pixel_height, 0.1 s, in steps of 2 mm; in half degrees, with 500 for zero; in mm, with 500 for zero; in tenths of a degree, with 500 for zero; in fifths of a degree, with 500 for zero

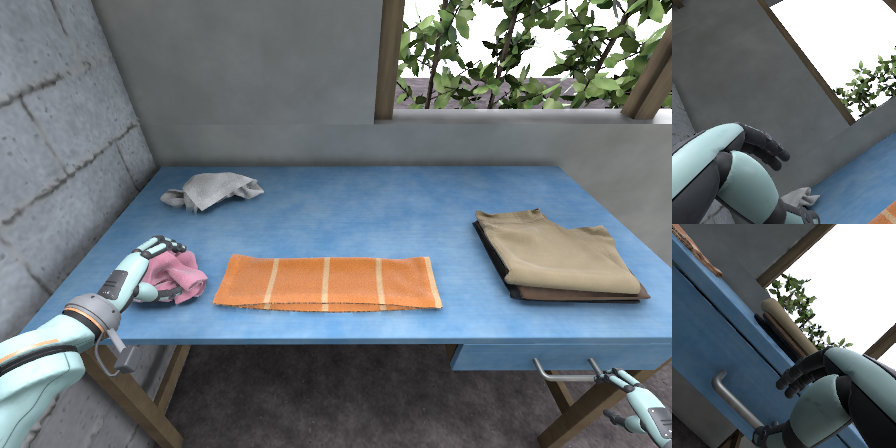R 487 607 255, 0 82 57, 0 -57 82, 41, tips 13 13 105, 18 66 105, 3 67 106. L -259 386 360, 35 64 68, 0 73 -68, 54, tips 12 -6 105, 18 -73 105, 3 -72 105. Base. Head 0 32. Camera 1378, 0 63 78, 100 0 0

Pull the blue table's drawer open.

R596387380498500500480t501519496i500487498m500492498 L176269496500500500499t500500500i500500500m500500500 B500500500 E501500
